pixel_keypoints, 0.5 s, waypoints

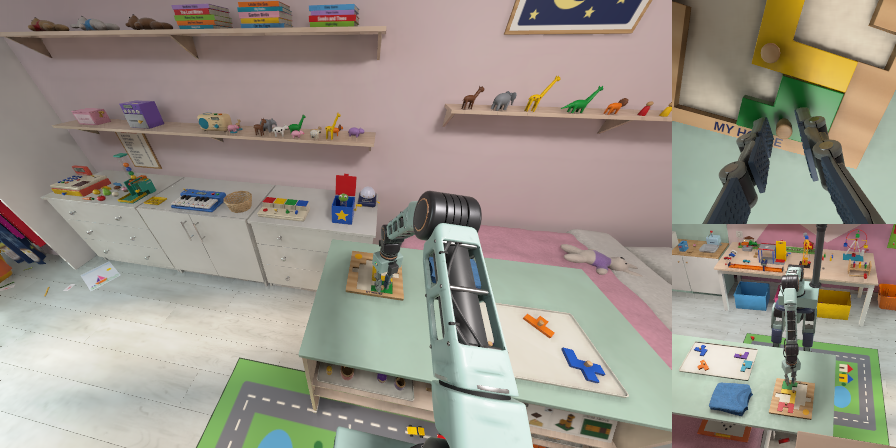R 193 256 930, 0 79 61, 93 -23 29, 26. Base. Camera 812, 0 -79 -61

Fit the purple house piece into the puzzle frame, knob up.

R551557483 B500500500
